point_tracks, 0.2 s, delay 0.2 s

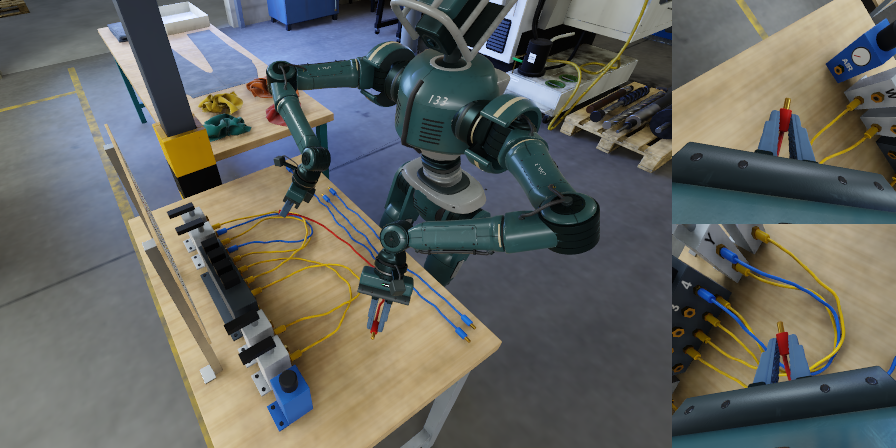R -150 -40 1114, -47 62 62, 19 -62 76, 14. L 88 221 837, -19 94 28, -96 -23 12, 14. Base. Camera 870, -2 -71 -70
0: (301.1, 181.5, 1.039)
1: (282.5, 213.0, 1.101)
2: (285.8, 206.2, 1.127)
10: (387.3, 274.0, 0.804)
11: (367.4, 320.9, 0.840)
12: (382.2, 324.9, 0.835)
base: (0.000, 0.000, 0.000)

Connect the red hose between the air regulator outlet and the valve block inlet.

0: (298.8, 202.7, 0.993)
1: (281.7, 238.8, 1.042)
2: (281.6, 234.4, 1.059)
10: (378.8, 294.3, 0.782)
11: (353.4, 336.1, 0.827)
12: (361.3, 341.0, 0.821)
